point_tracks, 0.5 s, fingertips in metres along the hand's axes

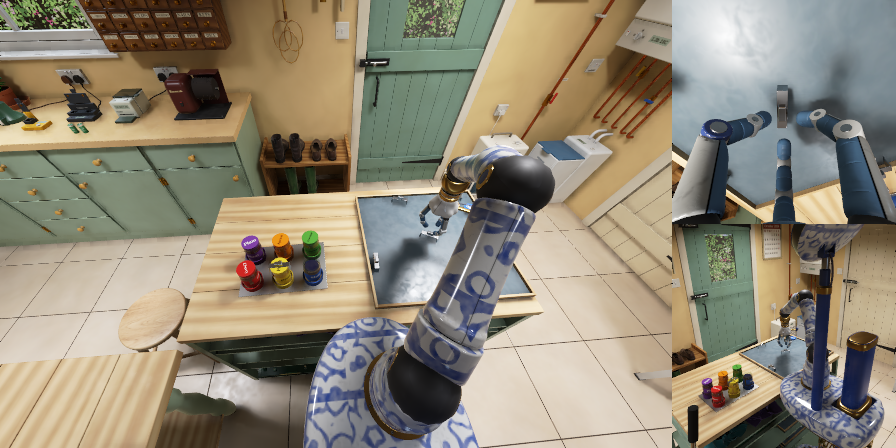R 354 9 856, 0 65 76, -83 43 -36, 34, tips 0 -25 147, 22 12 147, -22 13 147. Base. Head -4 50. Camera 742, 0 -64 -77
0: (444.1, 201.9, 0.765)
1: (437.6, 222.4, 0.866)
2: (427.5, 228.9, 0.847)
3 thumb: (0.000, -0.025, 0.147)
4 index: (0.022, 0.012, 0.147)
5 middle: (-0.022, 0.013, 0.147)
base: (0.000, 0.000, 0.000)
head: (-0.077, 0.871)

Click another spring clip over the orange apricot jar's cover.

0: (443.2, 204.1, 0.773)
1: (437.1, 224.0, 0.875)
2: (426.9, 230.4, 0.856)
5 middle: (-0.022, 0.013, 0.146)
